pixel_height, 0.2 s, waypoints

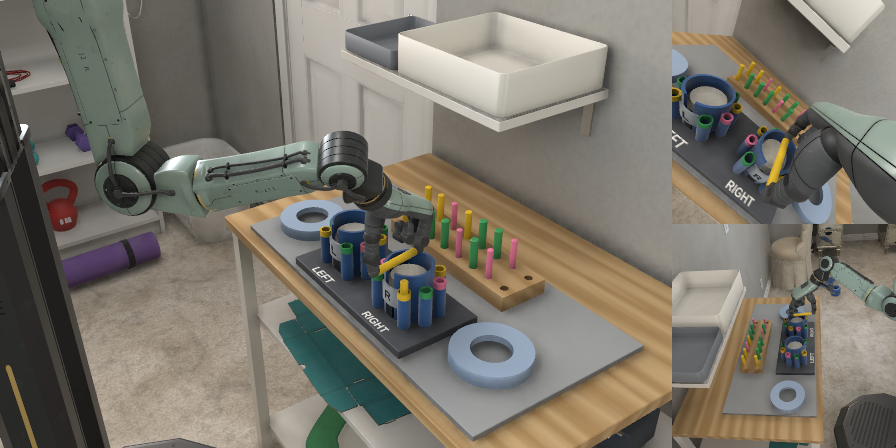R 80 699 1083, 1 100 1, 77 -1 63, 58, tips 19 3 149, 20 107 150, 8 54 75, -14 52 67. Base. Camera 857, -2 51 86, 100 4 0

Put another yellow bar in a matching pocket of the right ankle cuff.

R396252162499501501485t501509500i501491500m500500500r500500500 B501500500
